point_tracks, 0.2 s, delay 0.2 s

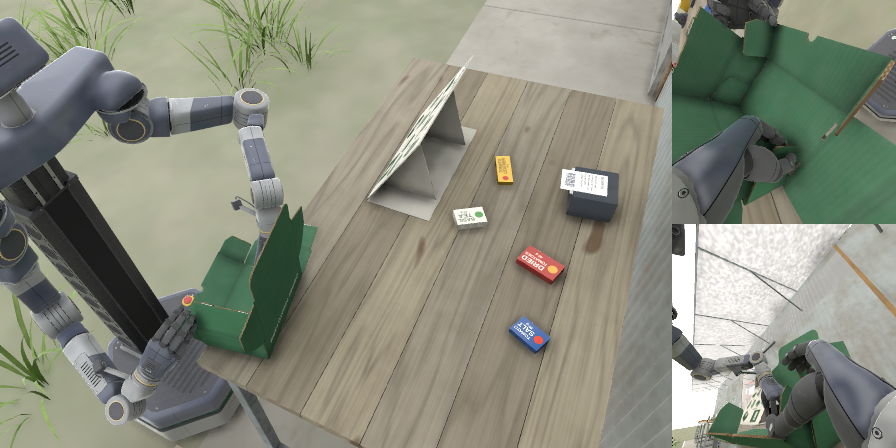R -360 215 1183, 45 -72 53, 33 -41 -85, 76, tips 11 -3 121, 21 89 125, 4 87 125, -13 91 121, -27 91 109. L -145 122 1325, 35 47 81, 38 -86 34, 16, tips 23 -45 122, 21 -59 125, 1 -95 124, -13 -107 122, -28 -103 103. Base. Camera 1922, -9 -64 -76
0: (145.4, 361.0, 1.119)
1: (177.6, 321.3, 1.223)
2: (180.8, 310.7, 1.142)
3: (0.011, -0.003, 0.121)
4: (0.021, 0.089, 0.125)
5: (0.004, 0.087, 0.125)
6: (-0.013, 0.091, 0.121)
7: (-0.027, 0.091, 0.109)
10: (257.2, 250.1, 1.228)
11: (281.9, 263.9, 1.331)
12: (276.0, 276.5, 1.319)
13: (0.023, -0.045, 0.122)
14: (0.021, -0.059, 0.125)
15: (0.001, -0.095, 0.124)
16: (-0.013, -0.107, 0.122)
17: (-0.028, -0.103, 0.103)
base: (0.000, 0.000, 0.000)

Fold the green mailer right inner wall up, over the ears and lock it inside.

0: (148.5, 359.9, 1.125)
1: (180.8, 320.4, 1.227)
2: (183.1, 309.8, 1.147)
3: (-0.004, 0.000, 0.119)
4: (0.022, 0.088, 0.125)
5: (0.004, 0.088, 0.125)
6: (-0.013, 0.089, 0.121)
7: (-0.028, 0.090, 0.109)
10: (257.3, 252.8, 1.235)
11: (280.3, 267.9, 1.338)
12: (276.8, 275.2, 1.331)
13: (0.022, -0.061, 0.115)
14: (0.021, -0.049, 0.122)
15: (0.003, -0.104, 0.125)
16: (-0.013, -0.106, 0.121)
17: (-0.028, -0.104, 0.102)
